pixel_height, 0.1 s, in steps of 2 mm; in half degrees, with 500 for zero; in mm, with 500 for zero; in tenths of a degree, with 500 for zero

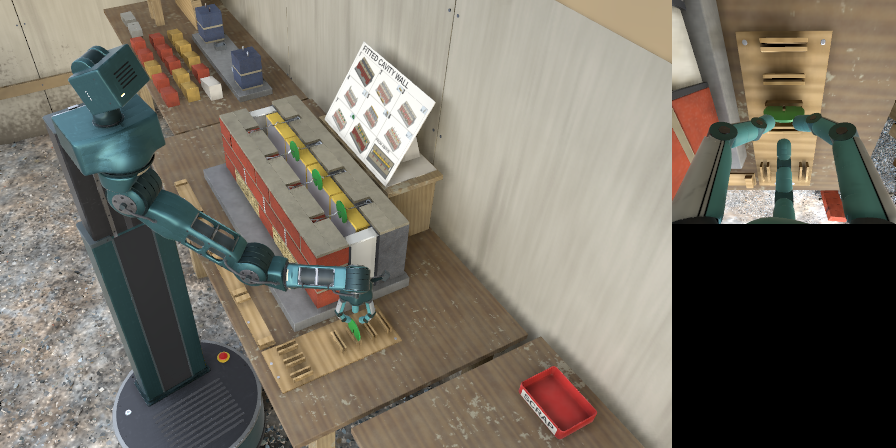R 59 1379 1097, 0 100 1, -5 1 -100, 27, tips 0 -22 153, 18 11 152, -19 11 153. Base. Camera 2245, 0 68 73, 100 0 0

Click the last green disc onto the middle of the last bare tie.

R354314433499500500499t500499500i500500501m500500500 B500500500
